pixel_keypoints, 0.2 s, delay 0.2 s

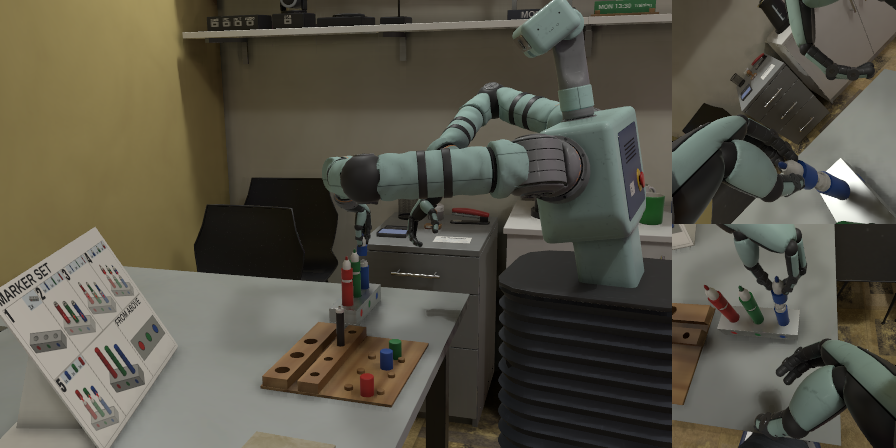R 209 27 1705, 12 80 -59, -62 52 59, 44, tips 13 11 104, 20 68 105, 6 67 105. L 61 39 1737, 3 97 23, -33 23 -92, 12, tips 12 -27 105, 20 -52 105, 5 -51 105. Base. Camera 610, -3 -97 -24

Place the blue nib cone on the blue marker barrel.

R579456500597506501580525499t500501501i500500500m500499501 L523450499524527503526523496t500495499i499504499m500502500 B500500500
